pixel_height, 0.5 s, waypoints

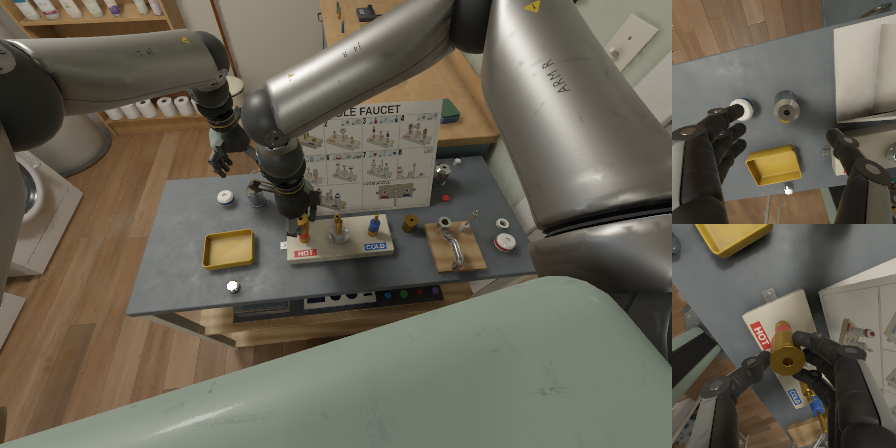R -84 540 341, 3 100 7, 20 -7 98, 32, tips 0 -23 145, 23 18 145, 0 27 147, -23 15 144. L -249 528 500, 0 100 1, 98 0 -18, 93, tips 0 59 145, 23 -53 147, 0 -52 147, -23 -53 147. Base. Head -16 58. Camera 670, 0 85 53, 100 0 0

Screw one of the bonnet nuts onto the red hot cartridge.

R300221126500500500485t500511497i500499500m500482494r500499500 L243168142500500500472t500485500i500516500m500515500r500516500 B500500500 E501500
